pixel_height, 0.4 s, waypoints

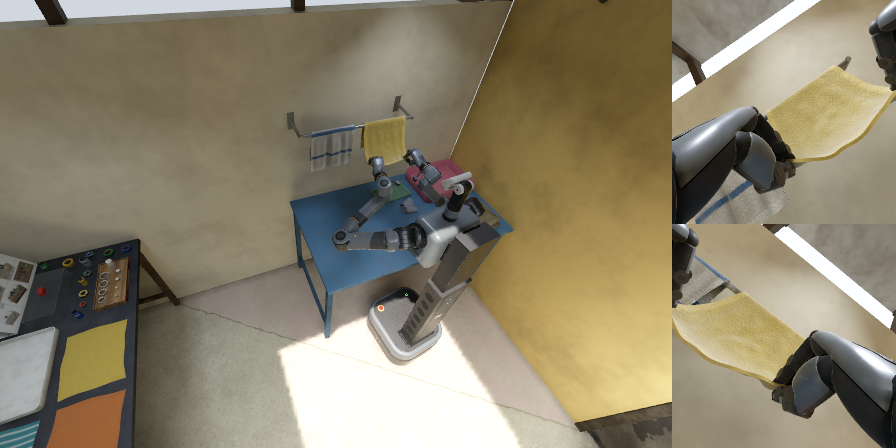R 450 1006 1410, -39 53 75, -25 -85 47, 0, tips 16 29 122, 23 43 122, 6 41 121, -13 47 121. L 263 1004 1337, -18 52 83, 11 85 -51, 0, tips 16 -31 122, 23 -43 122, 6 -43 122, -13 -47 121. Base. Camera 1469, 3 75 66, 100 -5 0

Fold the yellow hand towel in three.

R407149509500500500500t504531486i499483490m500495497r500500500 L375155511500500500500t505467484i499518490m500507496r500500500 B500500500
